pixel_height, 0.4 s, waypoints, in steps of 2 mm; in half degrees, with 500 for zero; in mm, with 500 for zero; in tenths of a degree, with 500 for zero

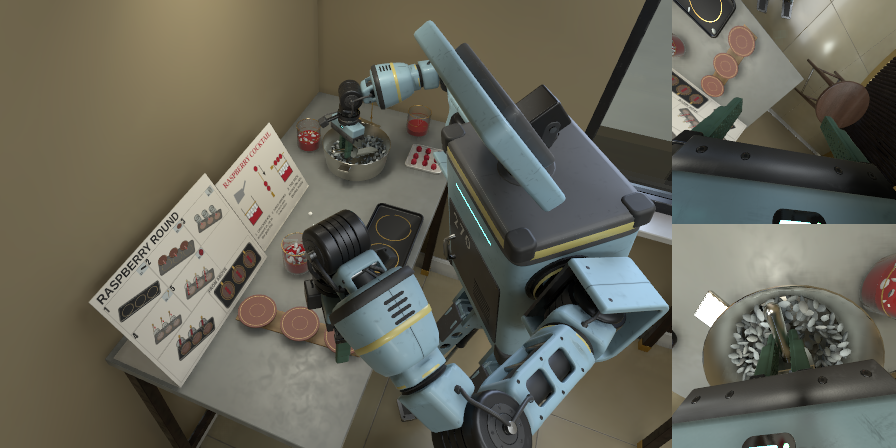R 41 1042 1279, -5 100 -5, -61 1 80, 15. L 5 721 440, 0 100 0, 21 0 -98, 110. Base. Camera 1970, 1 74 68, 100 -1 0

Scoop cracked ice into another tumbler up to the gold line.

R341148474513500481485 L333323624500500500500 B500500500
